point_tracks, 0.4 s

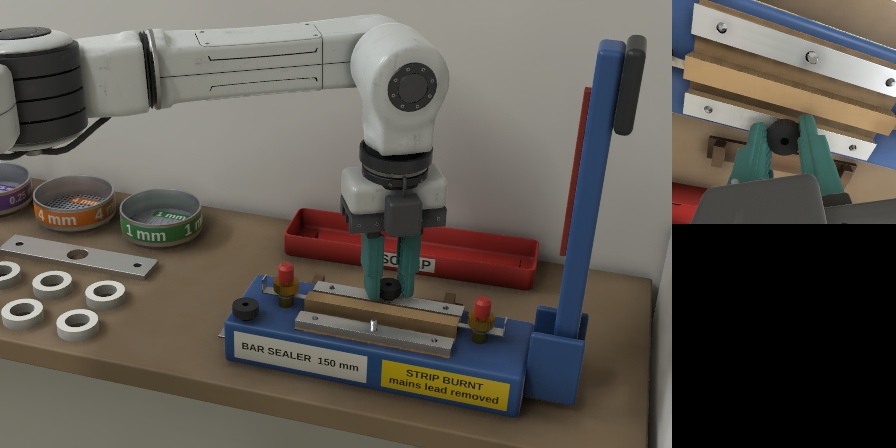R 54 59 1026, -2 88 48, -98 8 -19, 24. Camera 618, 3 -88 -48
0: (393.7, 175.0, 0.968)
1: (408.7, 279.3, 1.030)
2: (366.7, 283.2, 1.022)

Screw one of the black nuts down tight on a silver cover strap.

0: (392.8, 174.3, 0.968)
1: (408.2, 271.5, 1.042)
2: (364.8, 290.0, 1.009)
